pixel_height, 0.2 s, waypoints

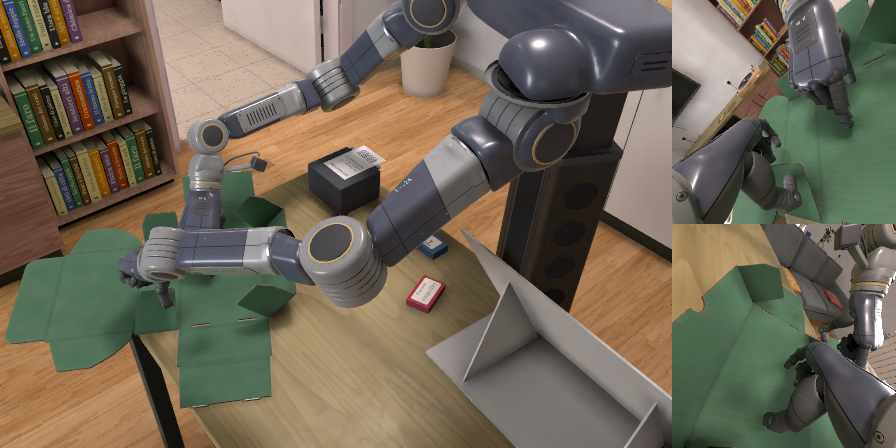R -249 887 934, 0 100 -1, -10 -1 -99, 50, tips 16 2 124, 15 90 125, 6 44 68, -10 41 61, -21 40 55. L -339 864 821, -14 99 3, 56 10 -82, 28, tips 19 -17 106, 16 -77 107, 7 -43 74, -10 -40 66, -22 -40 59. Base. Camera 903, -1 65 76, 100 1 0

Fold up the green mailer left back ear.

R217262000500500499485t499506500i500496501m500500499r500500499l501500499 L156293012500500500501t500502500i500500500m500500500r500500500l500500500 B500500500
